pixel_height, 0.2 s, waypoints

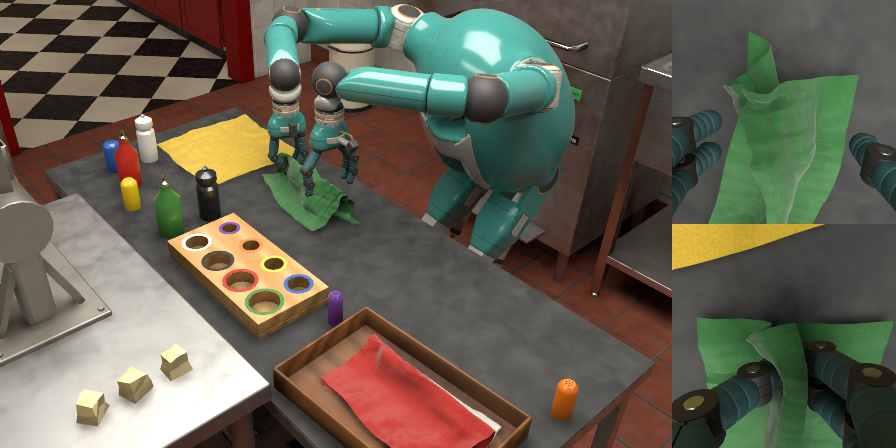R -110 871 1479, 0 100 0, 90 0 44, 0, tips 0 -6 147, 12 5 147, -12 5 148. L -11 812 1318, -1 100 0, -79 0 -61, 84, tips 0 52 147, 12 -48 148, -12 -49 148. Base. Camera 902, 0 57 82, 100 0 0

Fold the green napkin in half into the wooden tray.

R287166032500498500500t500517492i500488495m500485493 L329180092500500500511t500505499i500493498m500494499 B500500500
